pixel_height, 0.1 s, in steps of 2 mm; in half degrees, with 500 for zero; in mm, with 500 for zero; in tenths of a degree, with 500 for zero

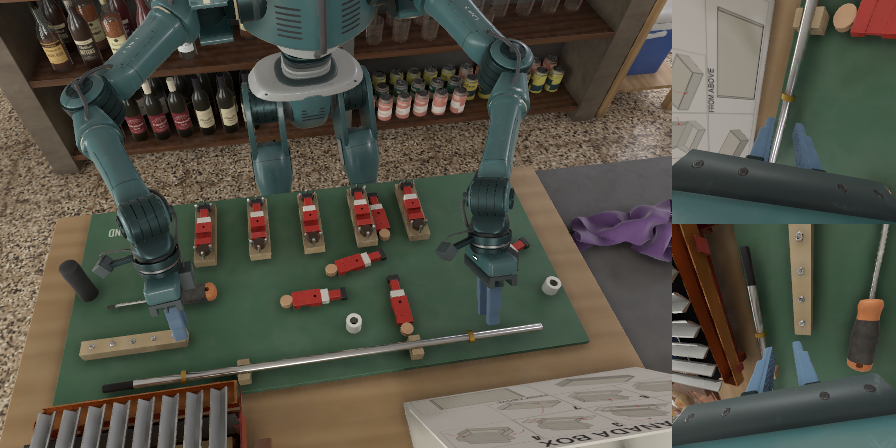R -260 745 367, 8 93 -35, -27 36 89, 26. L 268 765 403, 8 82 -56, -11 57 82, 26. Base. Camera 1655, 0 79 62, 100 0 0

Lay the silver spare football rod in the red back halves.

R208342449490511496500 L488311445 B500500500
